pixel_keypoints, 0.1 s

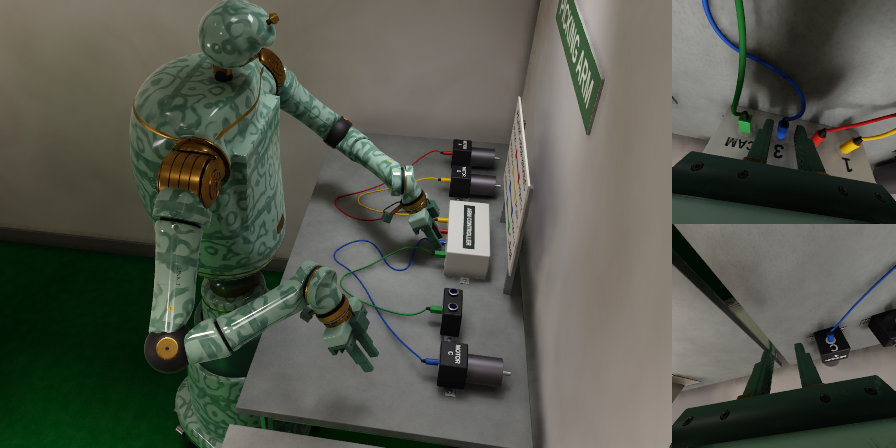R 68 275 1277, 52 77 37, 31 -58 75, 30. L 274 42 1697, 51 73 45, 17 -60 78, 30. Base. Camera 1932, -1 -79 -62

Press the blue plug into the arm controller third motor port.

L580472500600513500599530500 B500500500
